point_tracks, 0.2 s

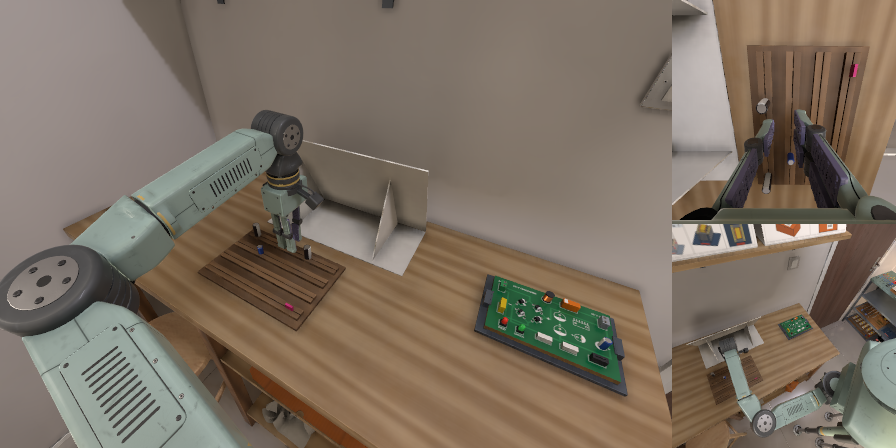R -100 32 670, 1 78 62, -52 53 -67, 25. Base. Camera 540, 0 -78 -62
0: (284.7, 192.4, 0.595)
1: (296.9, 231.7, 0.685)
2: (284.6, 243.0, 0.654)
base: (0.000, 0.000, 0.000)

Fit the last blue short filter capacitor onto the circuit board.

0: (263.1, 190.2, 0.616)
1: (277.3, 228.3, 0.707)
2: (264.5, 239.0, 0.677)
